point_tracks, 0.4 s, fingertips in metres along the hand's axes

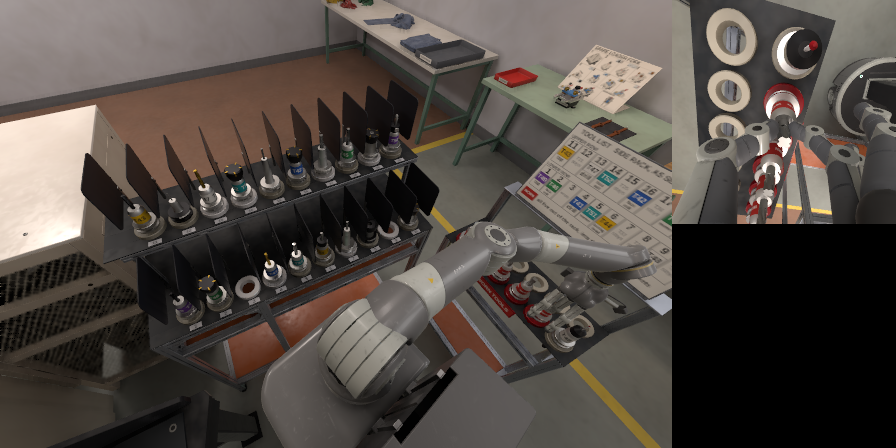R 739 268 908, 0 62 79, -81 46 -36, 9, tips 0 -17 175, 30 94 176, 0 15 178, -30 95 177. Base. Head -40 52. Camera 1845, 0 -62 -79
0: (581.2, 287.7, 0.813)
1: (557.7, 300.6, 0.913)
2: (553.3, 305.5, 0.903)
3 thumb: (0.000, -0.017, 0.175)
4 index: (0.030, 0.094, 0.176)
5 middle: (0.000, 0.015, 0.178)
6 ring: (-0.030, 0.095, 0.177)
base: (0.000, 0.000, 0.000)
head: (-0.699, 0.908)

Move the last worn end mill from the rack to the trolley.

0: (580.0, 288.3, 0.817)
1: (557.4, 300.5, 0.918)
2: (551.9, 306.4, 0.906)
3 thumb: (0.000, -0.020, 0.175)
5 middle: (0.000, 0.018, 0.178)
6 ring: (-0.030, 0.094, 0.177)
